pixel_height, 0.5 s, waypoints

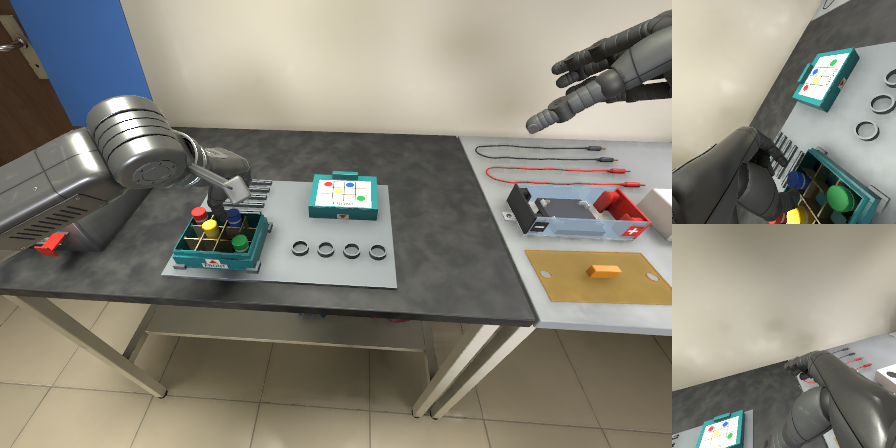R 228 125 314, -55 67 50, 58 -13 81, 96, tips 15 -12 123, 21 106 124, 4 106 125, -13 107 122, -28 104 102. L -182 346 387, -19 97 13, -40 5 -91, 18, tips 15 -24 124, 15 -71 125, 6 -43 74, -10 -40 66, -21 -39 59. Camera 436, 0 71 70, 100 0 0

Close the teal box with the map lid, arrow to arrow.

R555093312500500500500 L337172090500466459499t500500500i500501500m500499500r500500499l500500500
